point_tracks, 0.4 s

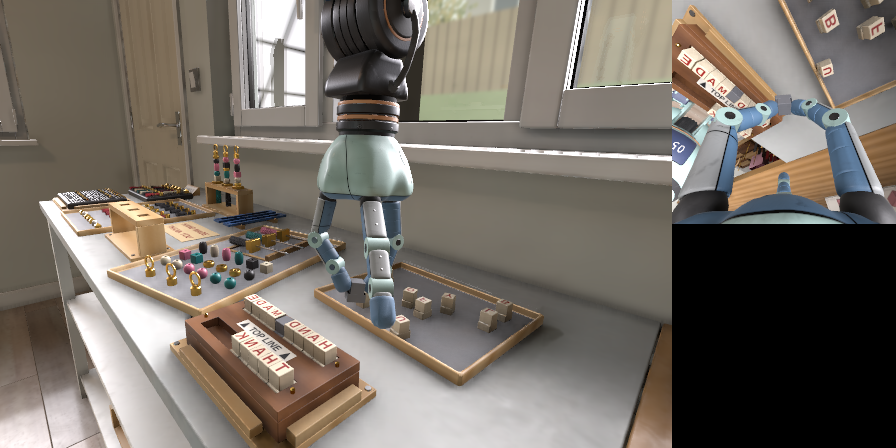R 23 61 370, -4 98 19, 91 12 -40, 80, tips 0 -15 146, 14 8 148, -97 56 127. Base. Camera 1003, 2 -97 -25
0: (363.9, 165.0, 0.348)
1: (314.7, 272.7, 0.390)
2: (404.3, 290.2, 0.350)
3: (0.000, -0.015, 0.146)
4: (0.014, 0.008, 0.148)
5: (-0.097, 0.056, 0.127)
base: (0.000, 0.000, 0.000)

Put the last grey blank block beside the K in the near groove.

0: (274.0, 166.5, 0.331)
1: (224.9, 286.7, 0.347)
2: (311.4, 293.0, 0.347)
3: (0.000, -0.014, 0.146)
4: (0.011, 0.005, 0.146)
5: (-0.098, 0.056, 0.126)
